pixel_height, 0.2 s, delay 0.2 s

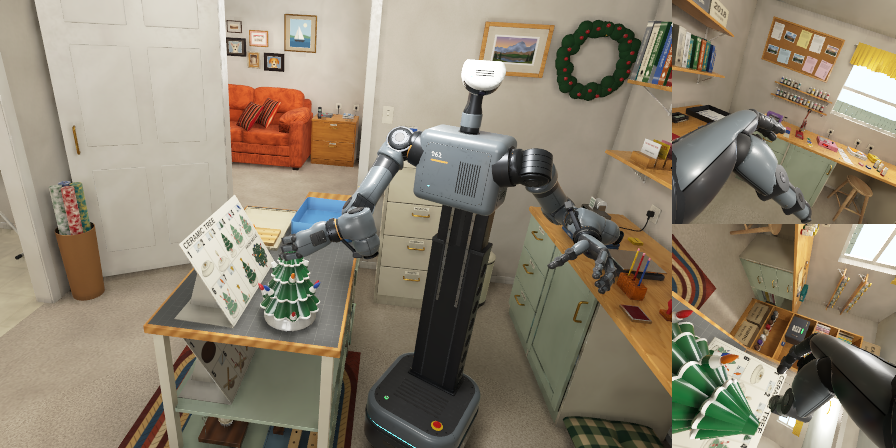R -103 559 1061, -67 42 61, -64 8 -76, 19, tips 17 21 124, 26 71 125, 6 44 75, -13 40 66. L 607 498 898, -75 46 -48, -43 22 88, 96, tips 17 13 122, 29 -106 123, 6 -107 125, -18 -107 121. Base. Camera 836, 2 41 91, 100 -5 0

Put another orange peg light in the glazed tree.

R273206376489516502499t500500500i500500500m500500500r500500500 L574270338500500500500 B500500500
